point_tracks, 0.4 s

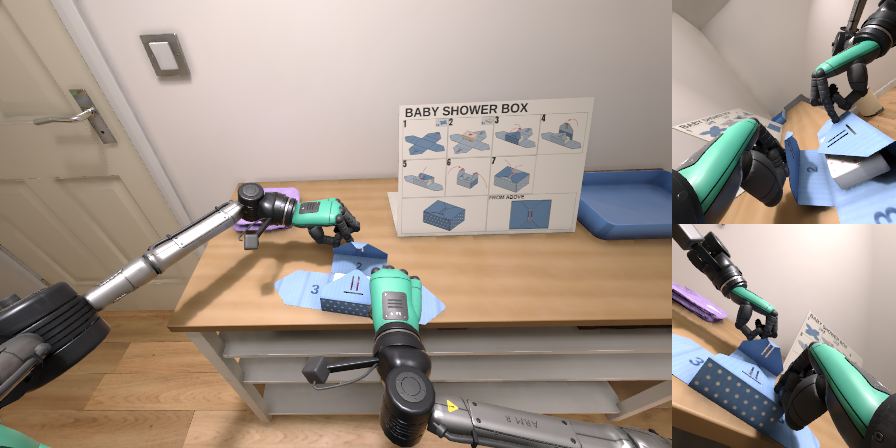R 79 116 492, 8 14 99, 4 -99 14, 0, tips 21 44 80, 19 40 121, 6 43 74, -10 40 66, -22 39 60. L 33 43 568, 63 62 47, -77 42 48, 0, tips 21 -44 81, 17 -48 125, 6 -44 75, -10 -40 66, -23 -39 60. Base. Camera 470, -4 -75 -66
0: (384.6, 294.1, 0.373)
1: (378.1, 291.8, 0.490)
2: (378.3, 280.6, 0.493)
3: (0.021, 0.044, 0.080)
4: (0.019, 0.040, 0.121)
5: (0.006, 0.043, 0.074)
6: (-0.010, 0.040, 0.066)
7: (-0.022, 0.039, 0.060)
10: (312.5, 206.9, 0.511)
11: (346.7, 245.4, 0.572)
12: (354.2, 241.7, 0.563)
13: (0.021, -0.044, 0.081)
14: (0.017, -0.048, 0.125)
15: (0.006, -0.044, 0.075)
16: (-0.010, -0.040, 0.066)
17: (-0.023, -0.039, 0.060)
base: (0.000, 0.000, 0.000)

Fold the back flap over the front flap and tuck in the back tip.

0: (384.5, 294.1, 0.373)
1: (378.1, 291.8, 0.490)
2: (378.3, 280.6, 0.493)
4: (0.019, 0.038, 0.120)
6: (-0.010, 0.040, 0.067)
10: (307.6, 218.6, 0.480)
11: (344.5, 258.1, 0.541)
12: (352.5, 254.4, 0.531)
14: (0.017, -0.047, 0.124)
17: (-0.023, -0.039, 0.061)
